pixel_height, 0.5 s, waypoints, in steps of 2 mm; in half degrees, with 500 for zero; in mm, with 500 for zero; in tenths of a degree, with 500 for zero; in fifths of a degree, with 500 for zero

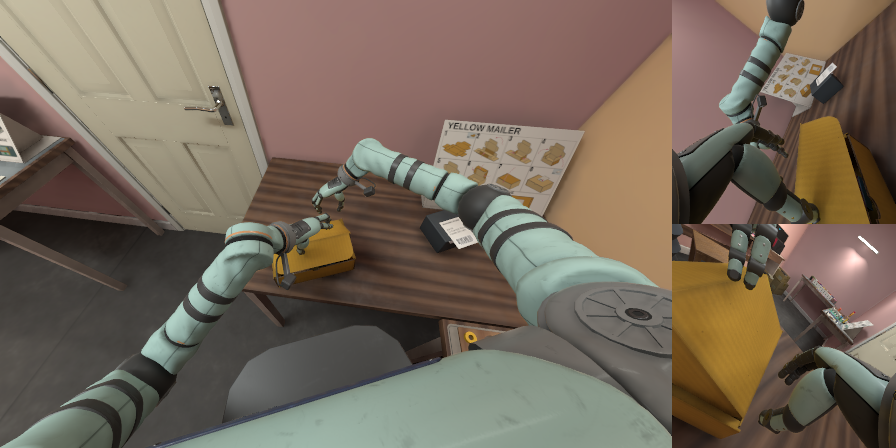R -14 536 436, -1 100 -8, -100 -2 -8, 45, tips 13 11 104, 18 68 105, 4 68 105. L -46 474 293, 12 95 29, -70 29 -66, 81, tips 13 7 103, 18 -88 104, 4 -89 105. Base. Head -14 52. Camera 1454, 1 82 58, 100 -1 0

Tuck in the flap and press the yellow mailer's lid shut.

R302220431492503497499t500500500i500500500m500499500 L314237490500500500500t500499500i500499500m500500500 B500500500
